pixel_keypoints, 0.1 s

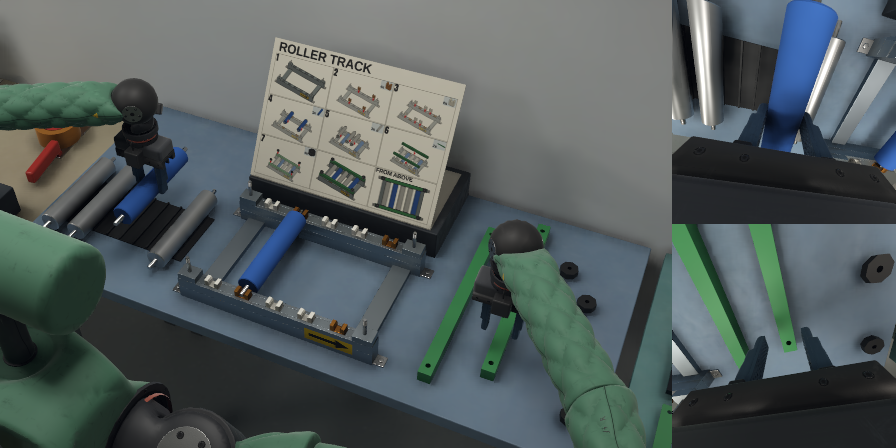R 299 186 1582, 1 72 69, 91 27 -30, 46. L -382 -84 1809, 1 72 69, 90 29 -31, 43. Base. Camera 1322, -1 -72 -69

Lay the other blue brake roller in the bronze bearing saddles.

R671585500 L323363482342437483321427482
